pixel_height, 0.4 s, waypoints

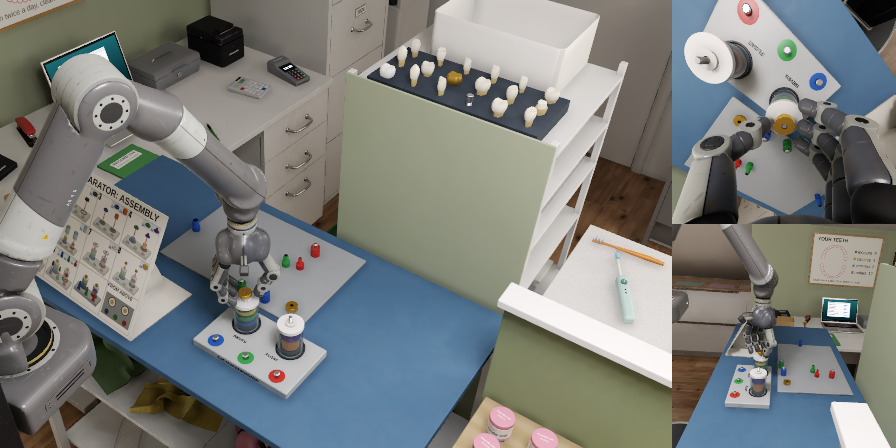R -149 1142 1172, 0 100 0, -100 0 -7, 34, tips 0 -30 176, 30 27 178, 0 28 178, -30 27 178. Base. Camera 1274, 3 63 78, 100 -4 0

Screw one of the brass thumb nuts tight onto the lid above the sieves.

R244288133500490500498t500503500i500498500m500497500r500498500 B500500500
